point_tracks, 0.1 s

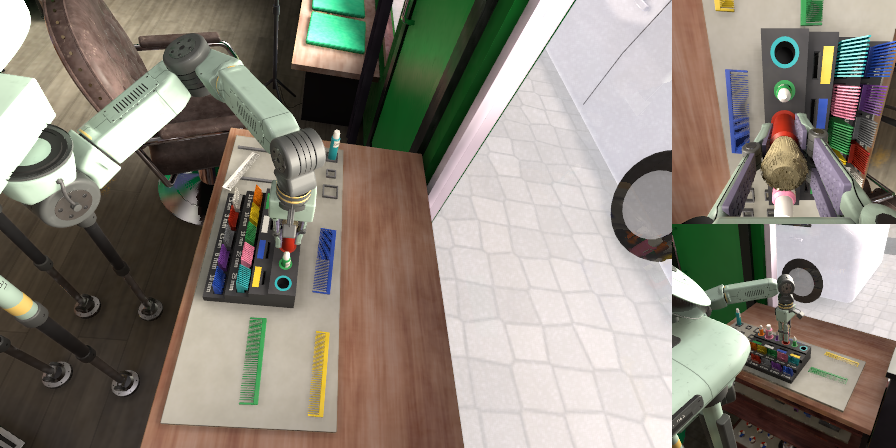R -100 25 796, -16 56 81, -99 -11 -11, 26. Base. Camera 798, 16 -56 -81
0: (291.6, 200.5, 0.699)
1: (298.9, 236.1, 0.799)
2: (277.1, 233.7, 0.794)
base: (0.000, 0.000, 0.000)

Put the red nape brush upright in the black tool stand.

0: (291.4, 202.1, 0.703)
1: (297.3, 237.2, 0.803)
2: (278.4, 235.1, 0.798)
